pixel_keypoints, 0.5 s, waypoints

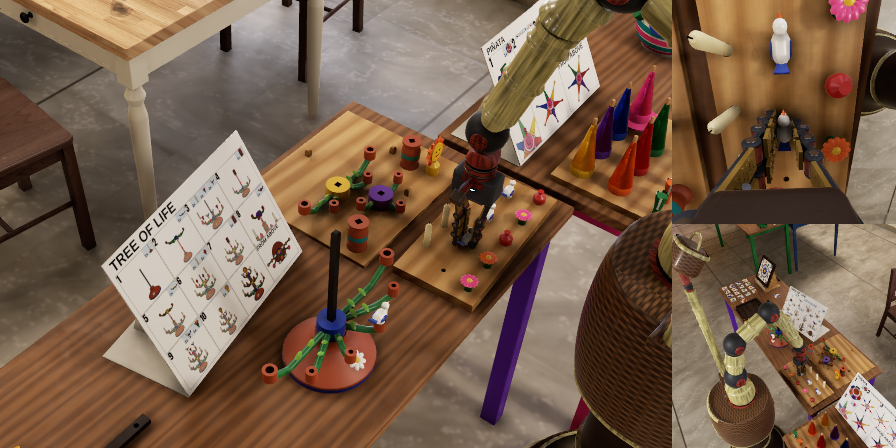R 273 26 1936, -4 72 69, 82 41 -39, 19. Base. Camera 1387, 4 -72 -69

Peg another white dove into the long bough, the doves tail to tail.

R640427480625488480638498482 B500500500
